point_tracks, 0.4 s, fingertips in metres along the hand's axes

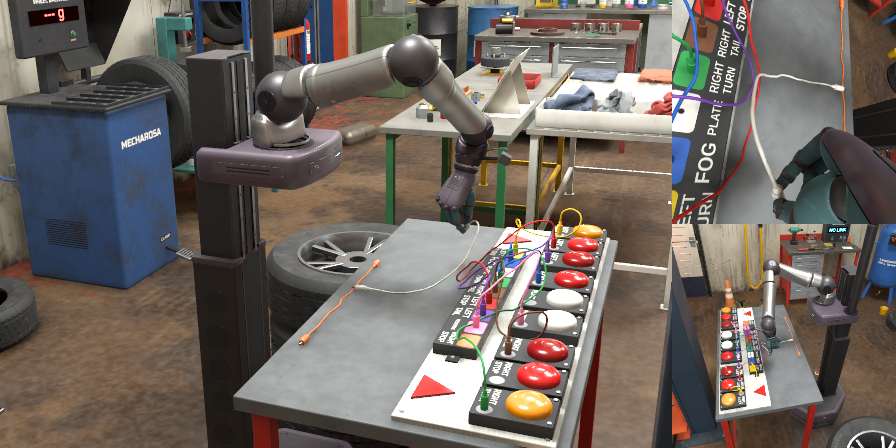R 310 5 1971, 27 77 58, -72 56 -41, 0, tips 9 37 123, 16 57 125, 6 45 63, -10 43 56, -22 42 51. Base. Camera 764, -2 -94 -33
0: (454.9, 185.2, 1.902)
1: (466.8, 222.8, 1.976)
2: (461.4, 227.5, 1.967)
3 thumb: (0.009, 0.037, 0.123)
4 index: (0.016, 0.057, 0.125)
5 middle: (0.006, 0.045, 0.063)
6 ring: (-0.010, 0.043, 0.056)
7 little: (-0.022, 0.042, 0.051)
base: (0.000, 0.000, 0.000)

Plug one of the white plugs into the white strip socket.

0: (461.9, 187.1, 1.848)
1: (479.3, 227.4, 1.909)
2: (475.9, 232.6, 1.896)
3 thumb: (0.017, 0.048, 0.120)
4 index: (0.018, 0.047, 0.122)
6 ring: (-0.011, 0.043, 0.056)
7 little: (-0.021, 0.041, 0.051)
